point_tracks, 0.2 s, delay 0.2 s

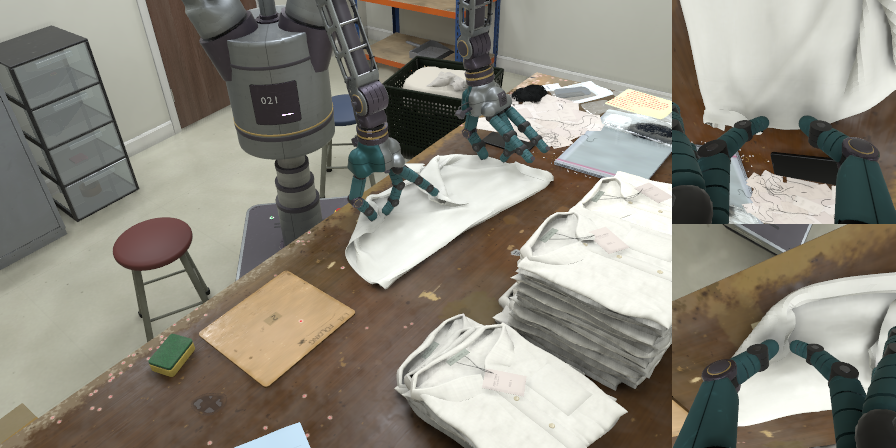R 124 -42 1801, 11 80 59, 89 -34 30, 18, tips 0 -24 232, 37 165 206, 0 22 235, -37 164 206. L 496 -224 1973, 27 87 42, -60 -19 78, 51, tips 0 41 232, 37 -164 206, 0 -39 234, -37 -164 207. Camera 1851, -10 -80 -60
0: (375.0, 173.2, 1.731)
1: (372.4, 210.7, 1.796)
2: (383.8, 206.3, 1.807)
3: (0.000, -0.024, 0.232)
4: (0.037, 0.165, 0.206)
5: (0.000, 0.022, 0.235)
6: (-0.037, 0.164, 0.206)
10: (485.9, 116.2, 1.923)
11: (483.4, 150.9, 2.001)
12: (501.4, 153.1, 1.946)
13: (0.000, 0.041, 0.232)
14: (0.037, -0.164, 0.206)
15: (0.000, -0.039, 0.234)
16: (-0.037, -0.164, 0.207)

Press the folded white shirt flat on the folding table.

0: (375.1, 173.2, 1.731)
1: (374.8, 209.8, 1.798)
2: (381.5, 207.2, 1.805)
3: (0.000, -0.015, 0.232)
4: (0.037, 0.165, 0.207)
5: (0.000, 0.014, 0.235)
10: (485.7, 116.4, 1.924)
11: (482.9, 151.1, 2.003)
12: (501.7, 153.3, 1.945)
13: (0.000, 0.044, 0.233)
14: (0.037, -0.165, 0.207)
